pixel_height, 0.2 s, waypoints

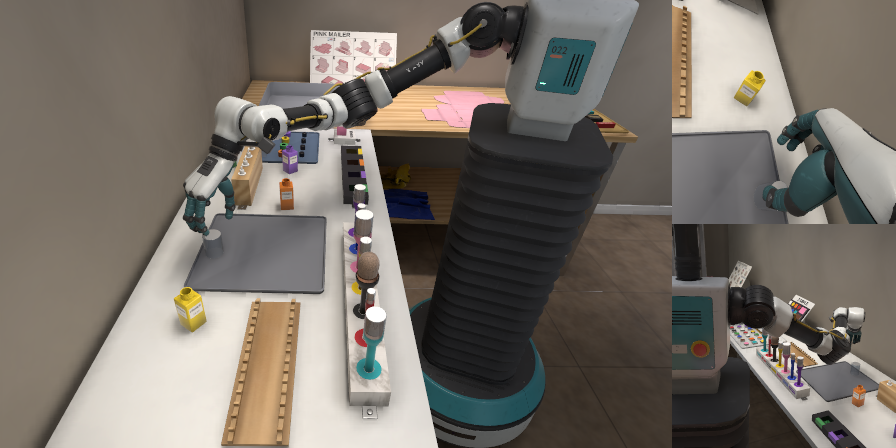R -239 495 712, 2 100 1, -61 2 -79, 53, tips 15 13 124, 23 81 126, 6 81 125, -10 41 66, -21 39 60. Base. Camera 620, 2 57 82, 100 -3 0

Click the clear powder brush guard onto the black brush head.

R210220102499500501501t500499500i500500500m500500500r500500500l500500499 B500500500
